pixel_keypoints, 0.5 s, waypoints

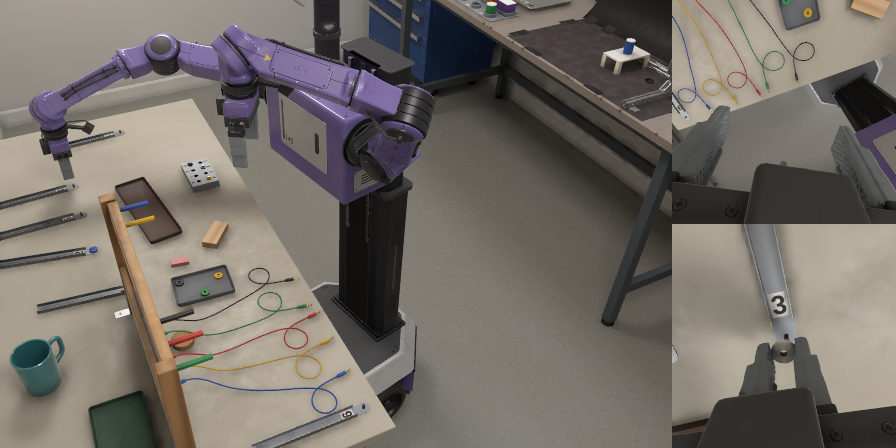R -761 -147 1925, 0 77 63, -44 -57 69, 21. L -182 -156 1370, 0 77 64, 11 -63 77, 94. Base. Camera 1169, 0 -77 -64

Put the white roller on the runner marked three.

R228379512240436513237428510 L404305500
